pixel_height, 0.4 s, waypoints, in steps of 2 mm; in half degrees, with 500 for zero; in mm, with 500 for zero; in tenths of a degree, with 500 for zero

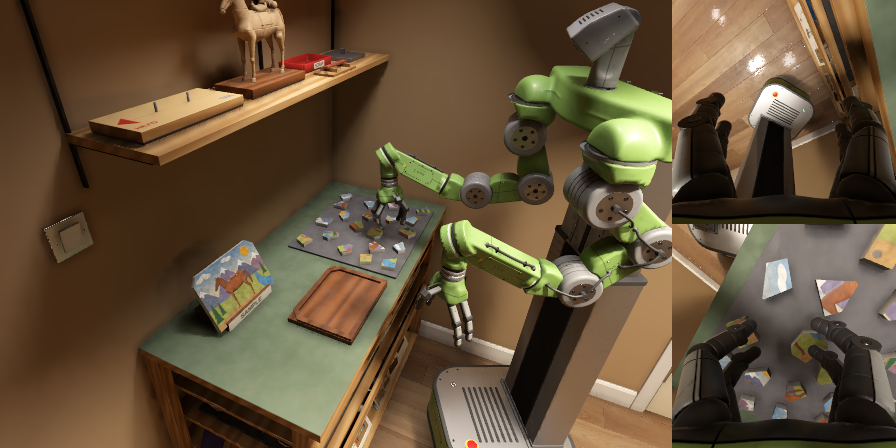R 209 785 1306, 10 99 -4, -96 8 -27, 59, tips 18 -38 147, 18 38 147, -18 38 147, -18 -38 147. L 285 771 789, 0 100 0, -50 0 86, 126, tips 18 74 147, 18 -74 147, -18 -74 147, -18 74 147. Base. Camera 1680, 1 52 85, 100 -1 0

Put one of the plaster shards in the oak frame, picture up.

R383237444509538505500t500500500i500500500m500500500r500500500 L441320454 B500500500
